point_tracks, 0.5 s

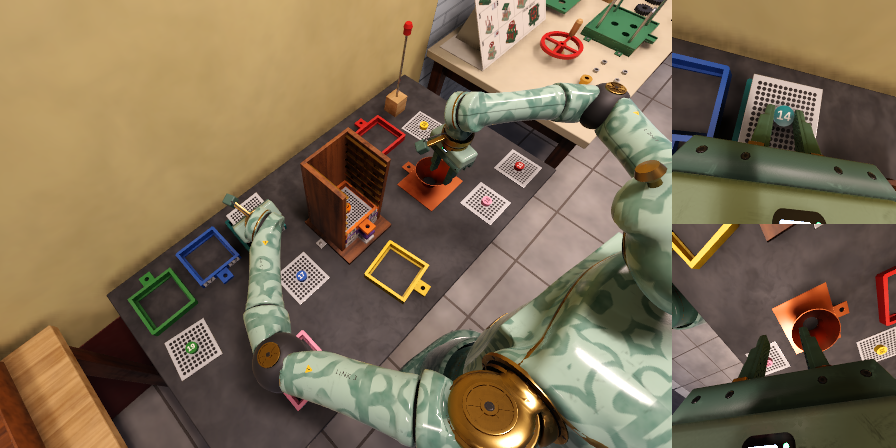R 270 -131 903, 1 47 88, -52 -75 41, 42. L -228 -22 949, -36 -15 92, 75 -63 20, 26. Base. Camera 895, -1 -47 -88
0: (453.6, 140.3, 0.798)
1: (448.1, 180.6, 0.891)
2: (432.5, 163.8, 0.916)
10: (257.6, 221.1, 0.839)
11: (257.4, 209.5, 0.954)
12: (243.6, 220.3, 0.945)
base: (0.000, 0.000, 0.000)

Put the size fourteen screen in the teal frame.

0: (488.6, 135.6, 0.806)
1: (465.4, 179.8, 0.890)
2: (456.8, 156.7, 0.925)
10: (261.4, 227.9, 0.861)
11: (257.9, 217.7, 0.974)
12: (248.5, 225.1, 0.967)
